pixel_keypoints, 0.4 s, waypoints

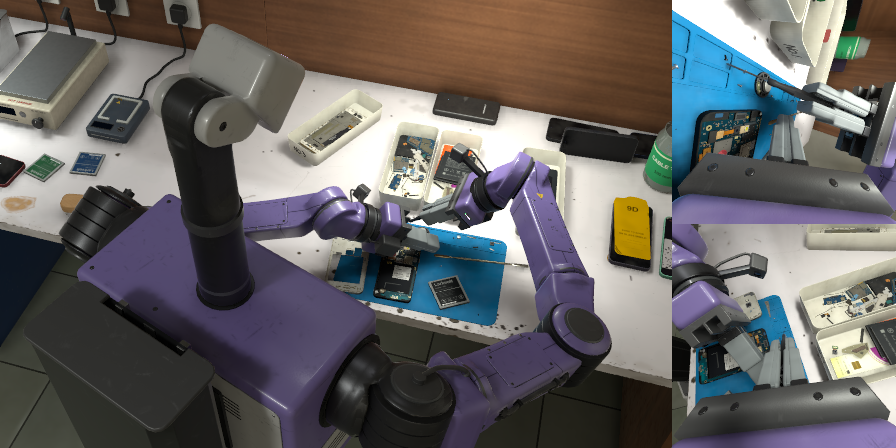R 173 -18 1487, -65 26 71, 39 -69 61, 7. L 174 35 1480, 88 26 40, 47 -55 -69, 0. Base. Camera 1165, 0 -66 -75

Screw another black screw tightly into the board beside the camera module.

R643454500591488501595477498 L537502500597521499589532501 B500500500
